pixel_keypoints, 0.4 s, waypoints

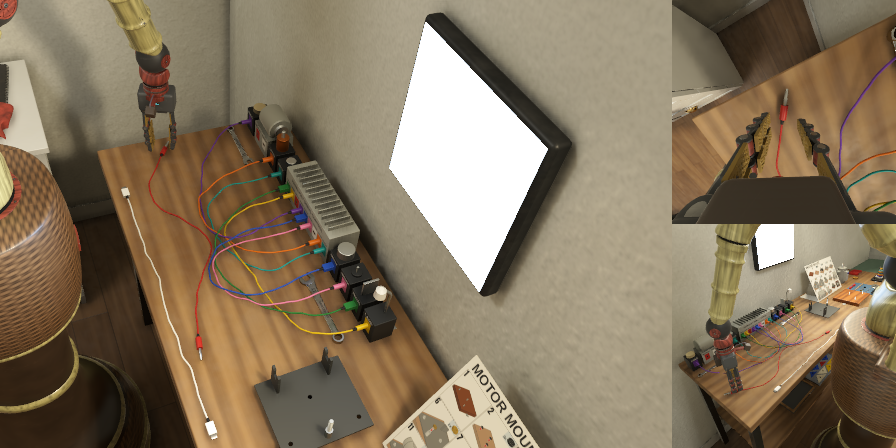R -486 -230 1813, -12 67 73, 99 5 11, 43. Base. Camera 1290, 12 -67 -73

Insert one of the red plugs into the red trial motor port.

R323332508319381509333385505
